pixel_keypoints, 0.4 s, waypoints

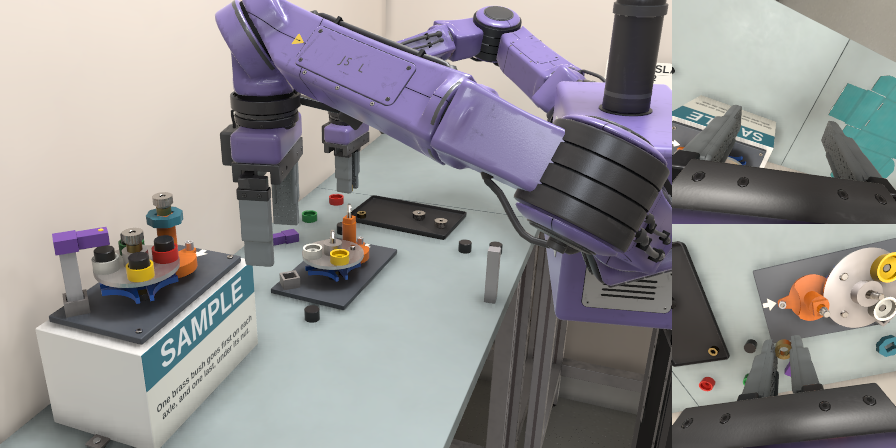R 22 -76 1416, 2 91 41, -45 37 -81, 19. L -67 9 794, 2 91 40, -20 40 -90, 94. Base. Camera 653, -1 -91 -41

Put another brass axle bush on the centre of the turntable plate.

R495380422500472423492481427 L432349498423546498451481498 B500500500
